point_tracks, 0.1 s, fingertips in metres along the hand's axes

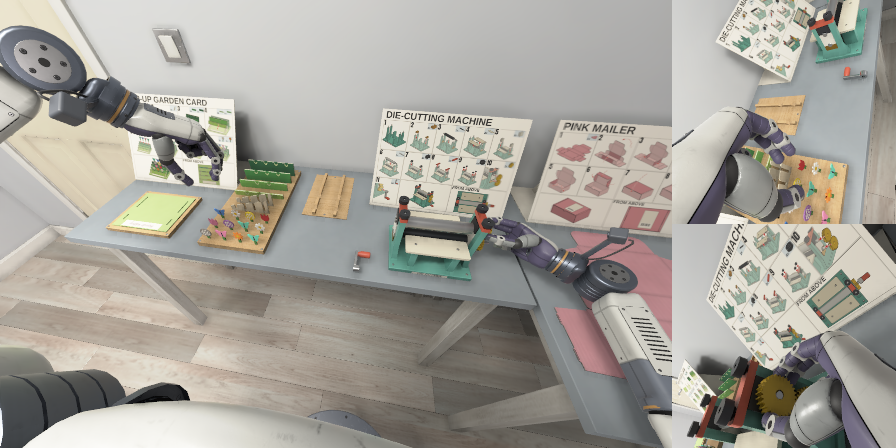R 373 17 577, -98 -15 12, 19 -56 80, 36, tips 15 21 124, 24 71 126, 6 71 125, -10 43 56, -22 42 51. L -268 -96 464, 0 69 72, -86 37 -35, 31, tips 15 -24 125, 24 -70 126, 7 -69 125, -10 -40 66, -21 -39 59. Base. Camera 542, 0 -69 -72
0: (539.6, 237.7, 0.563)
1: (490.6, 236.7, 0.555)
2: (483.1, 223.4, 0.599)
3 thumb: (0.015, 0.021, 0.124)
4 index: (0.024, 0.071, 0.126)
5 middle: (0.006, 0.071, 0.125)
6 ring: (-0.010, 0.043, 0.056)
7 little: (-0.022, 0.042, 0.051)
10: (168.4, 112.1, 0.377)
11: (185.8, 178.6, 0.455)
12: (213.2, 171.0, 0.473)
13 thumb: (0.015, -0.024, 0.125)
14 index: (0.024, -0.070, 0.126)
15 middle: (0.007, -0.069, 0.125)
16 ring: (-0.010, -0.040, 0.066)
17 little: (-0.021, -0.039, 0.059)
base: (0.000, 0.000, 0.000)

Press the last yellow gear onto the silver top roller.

0: (536.4, 237.3, 0.563)
1: (486.4, 234.4, 0.562)
2: (481.1, 224.9, 0.594)
3 thumb: (0.020, 0.061, 0.108)
4 index: (0.021, 0.049, 0.119)
5 middle: (0.005, 0.052, 0.117)
6 ring: (-0.010, 0.044, 0.056)
7 little: (-0.021, 0.042, 0.052)
10: (168.3, 112.1, 0.377)
11: (185.7, 178.6, 0.455)
12: (213.2, 171.0, 0.473)
13 thumb: (0.015, -0.024, 0.124)
17 little: (-0.021, -0.039, 0.060)
